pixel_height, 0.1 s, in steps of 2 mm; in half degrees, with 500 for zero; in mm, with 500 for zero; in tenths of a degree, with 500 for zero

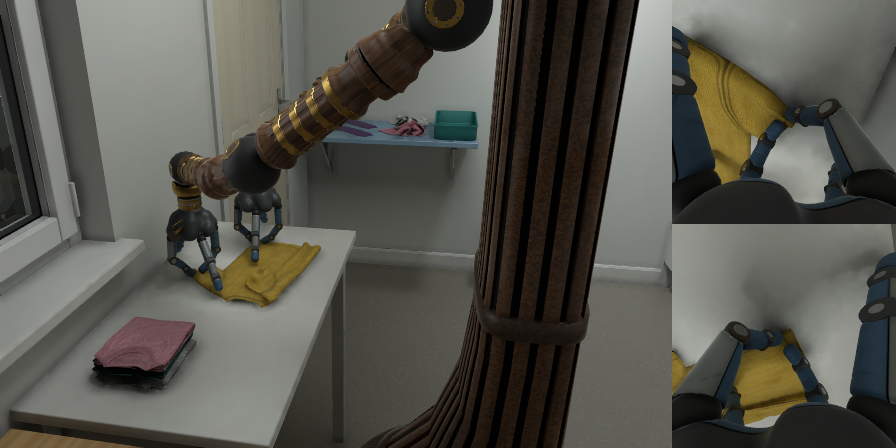R -228 705 1587, 0 100 0, 100 0 2, 8, tips 0 -16 174, 139 0 164, 0 12 173, -138 0 164. L -373 705 1394, 0 100 0, -82 0 -57, 9, tips 0 16 175, 141 0 161, 0 -13 174, -139 0 163. Base. Camera 1521, 0 38 92, 100 1 0

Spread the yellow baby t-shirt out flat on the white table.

R260240407500500500508t500496505i507500493m500507506r492500493 L197269408500500500491t500484490i492500506m500524484r506500505 B500500500
